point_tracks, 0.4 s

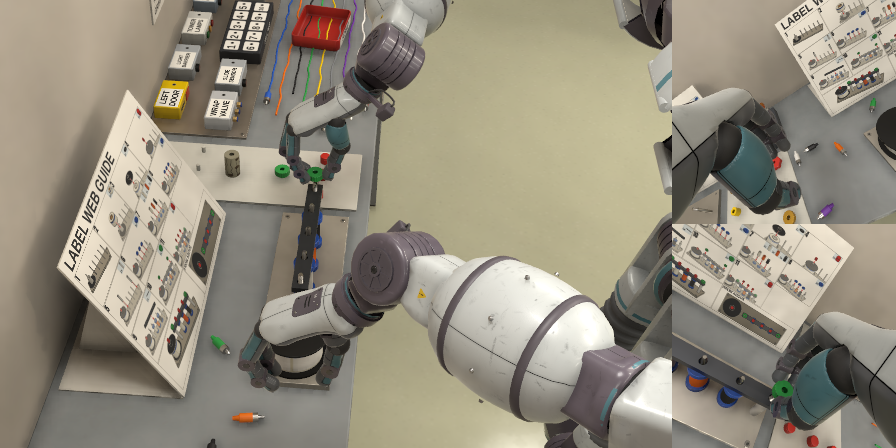R -35 -92 1739, -2 75 66, -100 -8 5, 18, tips 21 37 153, 34 75 155, 9 77 154. L -48 190 1301, -2 74 67, 100 7 -4, 44, tips 21 -26 153, 30 -90 155, 6 -90 154. Base. Camera 2088, 2 -74 -67
0: (315.0, 111.4, 1.660)
1: (325.6, 169.9, 1.738)
2: (303.4, 168.3, 1.740)
3: (0.021, 0.037, 0.153)
4: (0.034, 0.075, 0.155)
5: (0.009, 0.077, 0.154)
10: (297.0, 307.2, 1.221)
11: (322.1, 373.1, 1.300)
12: (272.4, 369.3, 1.303)
13: (0.021, -0.026, 0.153)
14: (0.030, -0.090, 0.155)
15: (0.006, -0.090, 0.154)
base: (0.000, 0.000, 0.000)

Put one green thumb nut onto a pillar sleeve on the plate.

0: (315.2, 115.0, 1.664)
1: (321.5, 172.9, 1.743)
2: (307.7, 171.9, 1.744)
3: (0.024, 0.060, 0.146)
4: (0.031, 0.062, 0.151)
5: (0.008, 0.067, 0.151)
10: (297.1, 307.1, 1.221)
11: (322.2, 373.1, 1.300)
12: (272.4, 369.3, 1.303)
13: (0.022, -0.025, 0.153)
